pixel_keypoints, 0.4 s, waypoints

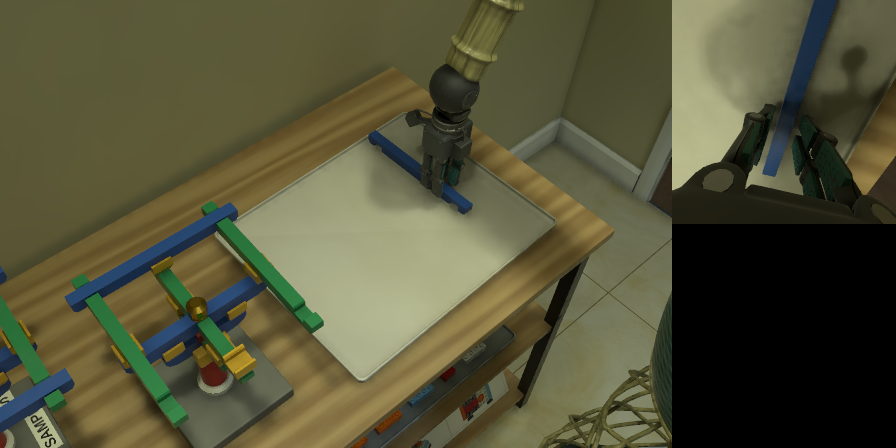R 205 -91 1495, 0 63 77, 75 -51 42, 34. Base. Camera 1147, 0 -63 -78

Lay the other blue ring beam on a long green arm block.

R608371506592446506611426506 B500500500
